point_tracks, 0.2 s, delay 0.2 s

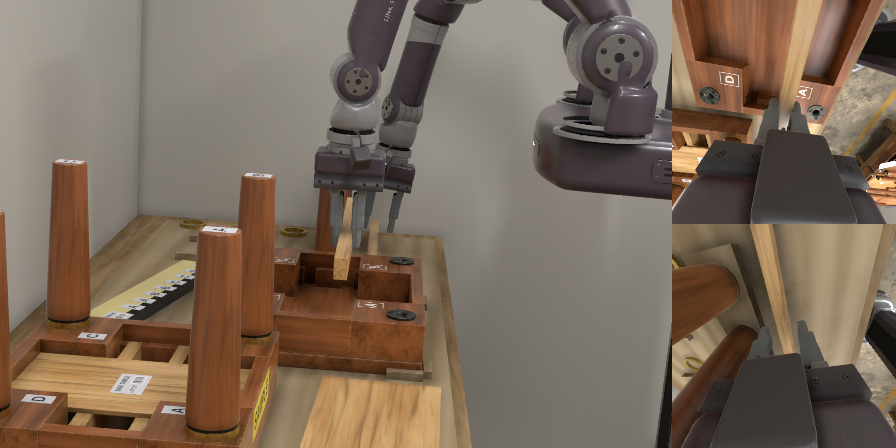R 82 -2 2167, -19 95 23, 98 20 -1, 39. L 14 18 1567, -5 96 27, 100 7 -5, 17. Base. Camera 1391, 6 -97 -22
0: (390.1, 162.0, 2.140)
1: (362.6, 218.9, 2.167)
2: (392.3, 225.0, 2.167)
10: (349.9, 151.9, 1.535)
11: (358.4, 236.8, 1.566)
12: (331.8, 235.0, 1.568)
base: (0.000, 0.000, 0.000)

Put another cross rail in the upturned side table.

0: (390.7, 163.0, 2.140)
1: (363.2, 219.9, 2.168)
2: (392.8, 226.0, 2.167)
10: (349.9, 151.9, 1.535)
11: (352.2, 236.3, 1.567)
12: (337.9, 235.3, 1.568)
